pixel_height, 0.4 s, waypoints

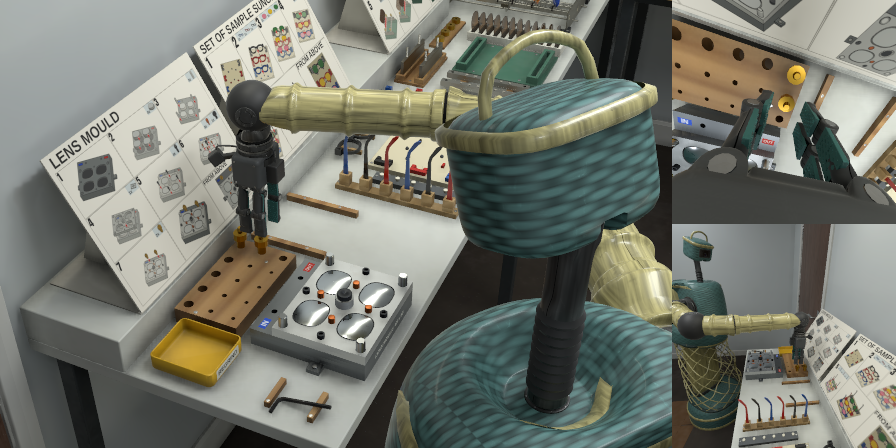R -144 1001 1394, 1 100 -1, 42 1 91, 38. Base. Camera 1115, 0 59 81, 100 1 0

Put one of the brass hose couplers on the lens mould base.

R260234073501500501500 B500500500
